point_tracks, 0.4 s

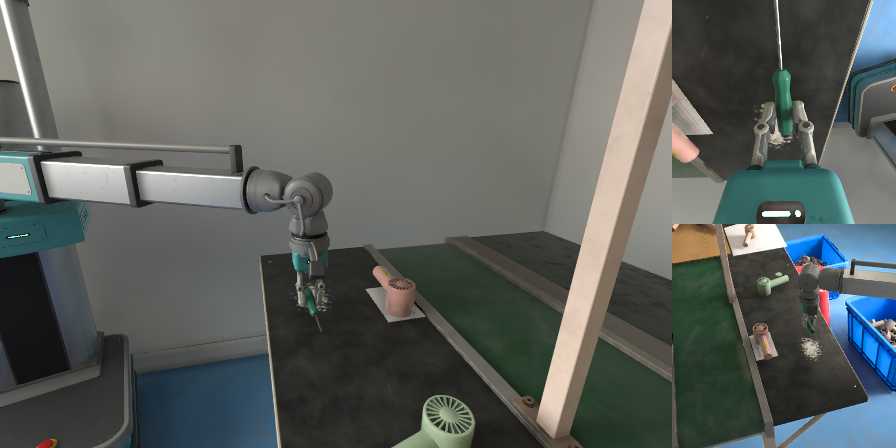R -47 137 609, -1 95 30, -97 6 -24, 17. Camera 1112, 1 -95 -31
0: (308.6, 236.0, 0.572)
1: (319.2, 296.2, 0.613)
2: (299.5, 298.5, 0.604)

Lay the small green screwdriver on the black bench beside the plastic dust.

0: (312.9, 219.2, 0.666)
1: (319.6, 272.5, 0.706)
2: (307.1, 273.8, 0.700)
